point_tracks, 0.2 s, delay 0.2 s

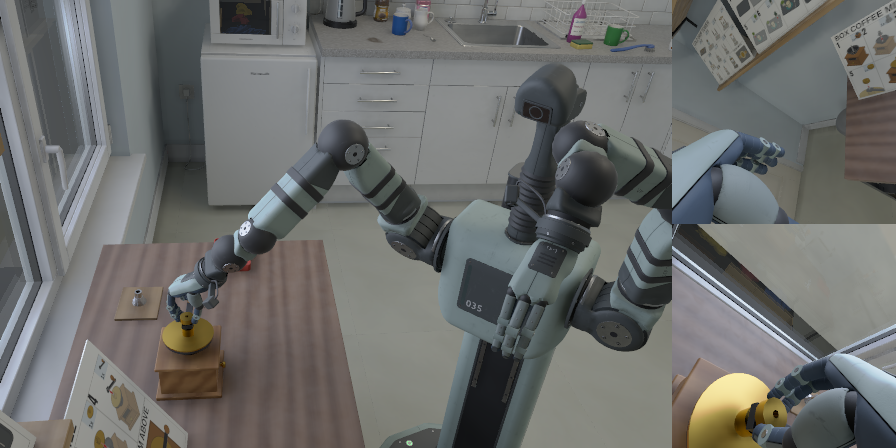R -302 188 1249, -6 83 55, -96 -20 21, 20, tips 14 23 105, 21 55 105, 5 55 105, -8 34 52. L 230 129 787, -6 84 54, 57 -42 71, 81, tips 13 10 103, 18 -89 104, 3 -89 105, -11 -90 102. Base. Camera 1023, 7 -84 -54
0: (181.3, 268.8, 1.182)
1: (195.0, 317.8, 1.245)
2: (177.3, 313.2, 1.253)
3: (0.014, 0.023, 0.105)
4: (0.021, 0.055, 0.105)
5: (0.005, 0.055, 0.105)
6: (-0.008, 0.034, 0.052)
10: (537.5, 247.0, 0.722)
11: (528.3, 303.6, 0.822)
12: (499.8, 345.5, 0.751)
13: (0.013, 0.010, 0.103)
14: (0.018, -0.089, 0.104)
15: (0.003, -0.089, 0.105)
16: (-0.011, -0.090, 0.102)
base: (0.000, 0.000, 0.000)

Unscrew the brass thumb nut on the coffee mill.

0: (180.7, 268.8, 1.184)
1: (191.6, 313.6, 1.256)
2: (179.8, 317.5, 1.244)
3: (0.014, 0.041, 0.098)
4: (0.019, 0.047, 0.103)
5: (0.005, 0.047, 0.102)
6: (-0.008, 0.034, 0.049)
10: (536.4, 246.5, 0.722)
11: (527.4, 303.2, 0.823)
12: (498.8, 345.0, 0.752)
